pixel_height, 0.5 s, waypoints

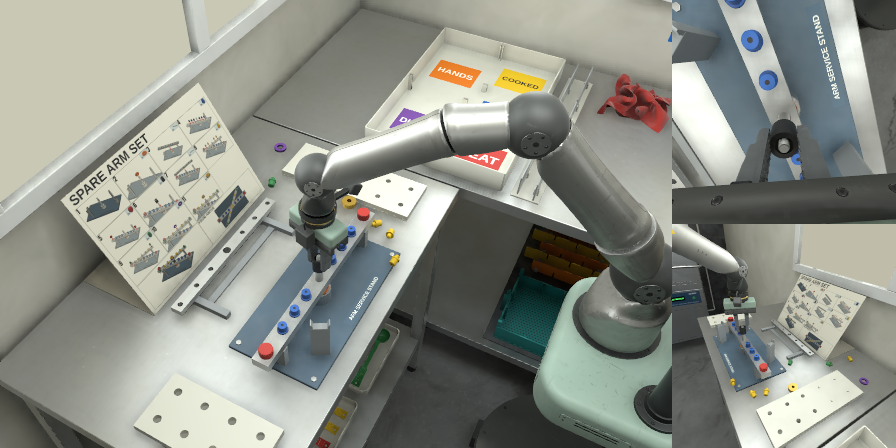R -29 970 811, 0 100 0, 72 0 -69, 25. Camera 1089, 0 73 68, 100 0 0

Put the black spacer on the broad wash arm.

R318270084500500500475
